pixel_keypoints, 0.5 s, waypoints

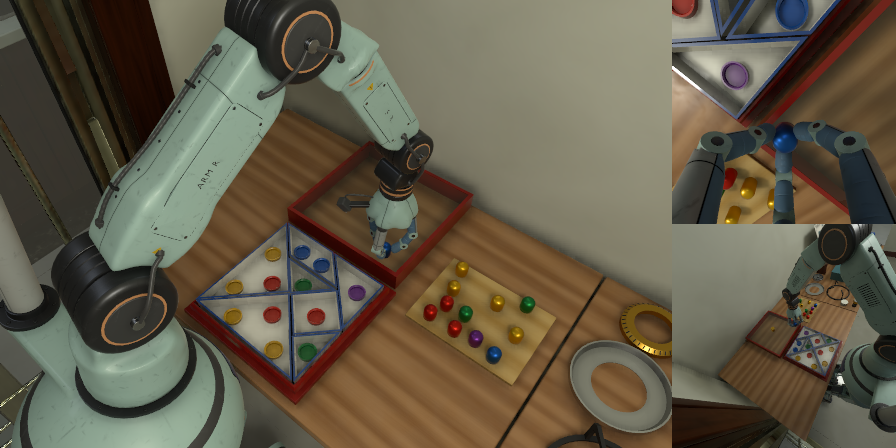R 98 45 1082, -6 70 72, 46 -62 64, 21, tips 0 -18 146, 17 9 147, -16 9 147. Base. Camera 920, -1 -66 -75

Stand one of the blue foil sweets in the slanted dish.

R480454524476525526480512518t500505498i492496497m507496496 B500500500
